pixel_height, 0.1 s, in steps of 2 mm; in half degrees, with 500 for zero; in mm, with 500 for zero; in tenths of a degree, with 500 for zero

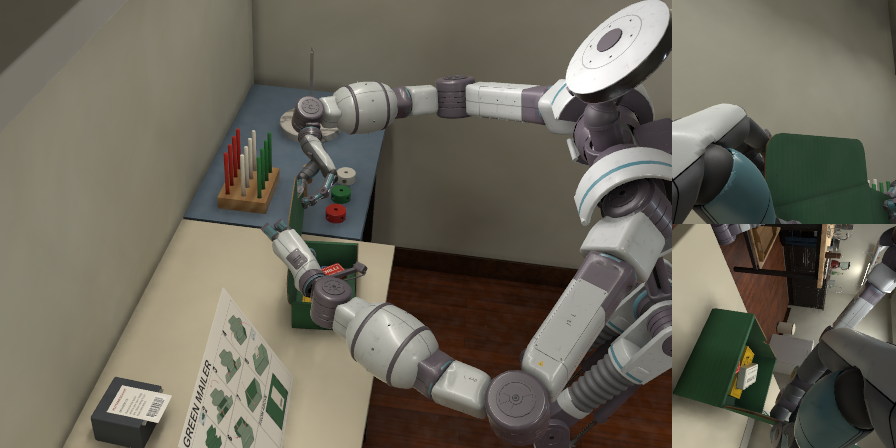R -42 1260 1786, -48 50 -72, 84 1 -55, 2, tips 22 47 152, 29 67 155, 5 72 154. L -71 1204 1533, -17 50 85, 68 68 -27, 47, tips 22 -24 153, 30 -92 155, 6 -91 154. Base. Camera 2243, 2 60 80, 100 -3 0

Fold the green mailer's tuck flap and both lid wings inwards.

R302198492500500500498t501513495i499486494m500496498 L287241519500500500501t500500500i500500500m500501500
